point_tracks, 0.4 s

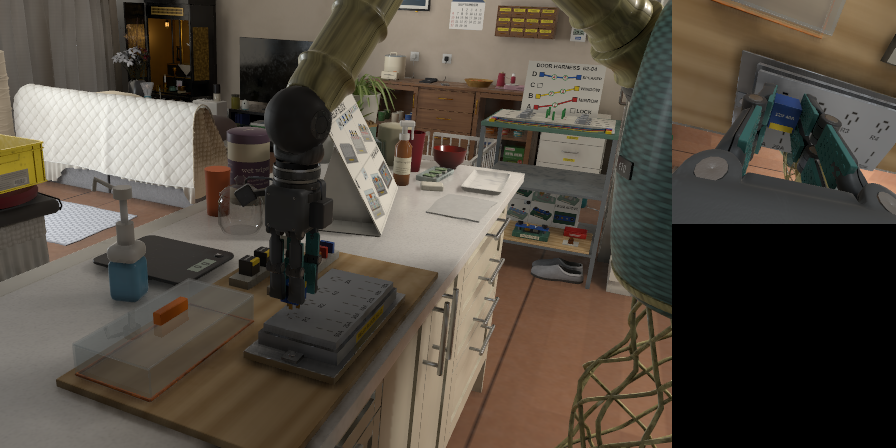R -59 84 871, -4 94 33, 42 -28 86, 27. Base. Camera 472, 4 -95 -32
0: (295.1, 201.0, 0.832)
1: (284.9, 288.3, 0.851)
2: (300.9, 276.2, 0.891)
base: (0.000, 0.000, 0.000)

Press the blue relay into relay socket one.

0: (294.6, 213.6, 0.837)
1: (289.3, 296.4, 0.867)
2: (296.1, 291.0, 0.885)
